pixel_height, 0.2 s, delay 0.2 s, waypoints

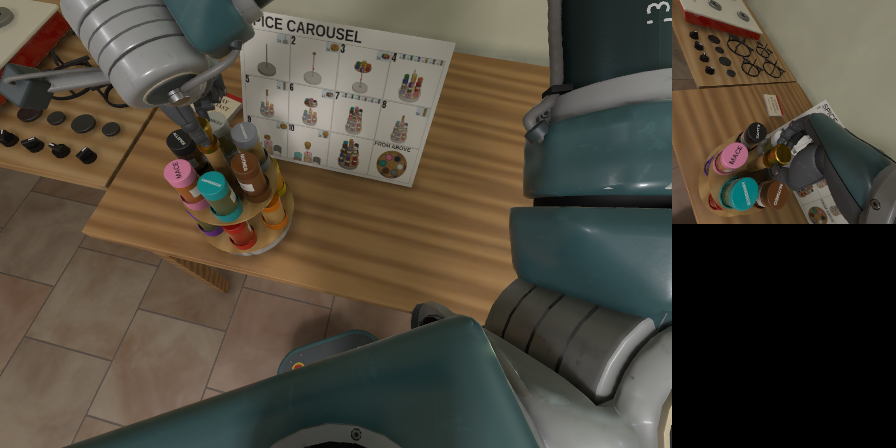R -194 348 305, -1 100 -1, -35 0 94, 26, tips 14 28 124, 24 69 125, 6 68 125, -10 40 61, -21 40 55. Base. Head -17 66. Camera 643, 0 91 41, 100 0 0

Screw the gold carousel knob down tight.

R198128294500604499486t503519494i499493498m500493498r500501496l500501497 B500500500 E501500
